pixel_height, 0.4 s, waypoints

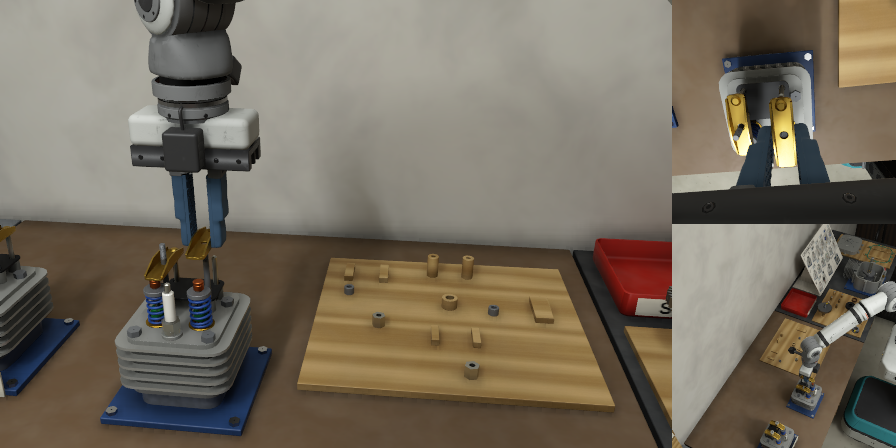R -130 272 607, 0 100 0, 99 0 -13, 18. Base. Camera 450, 0 40 92, 100 0 0

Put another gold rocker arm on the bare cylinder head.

R205250157500500500490 B500500500
